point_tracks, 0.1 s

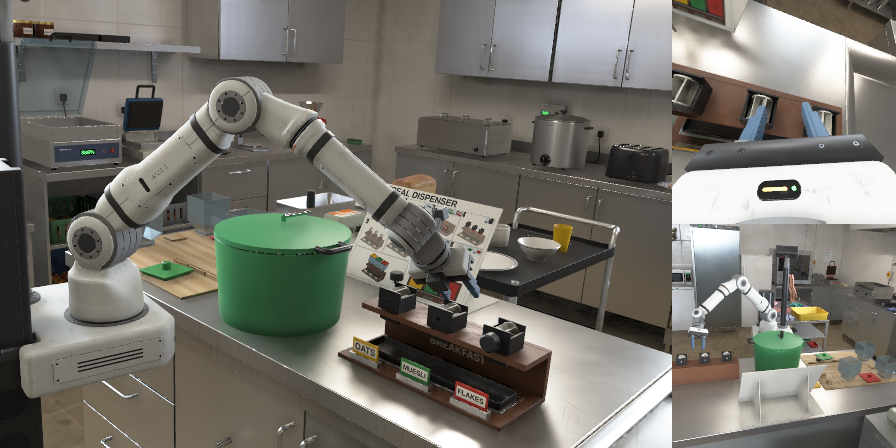R 242 132 1332, 50 56 66, 83 -12 -54, 50. Base. Camera 641, 5 -97 -25
0: (434.1, 258.2, 1.253)
1: (442.7, 291.8, 1.351)
2: (476.2, 289.4, 1.313)
base: (0.000, 0.000, 0.000)

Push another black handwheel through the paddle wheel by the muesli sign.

0: (429.9, 243.5, 1.302)
1: (435.7, 284.0, 1.390)
2: (468.8, 277.9, 1.360)
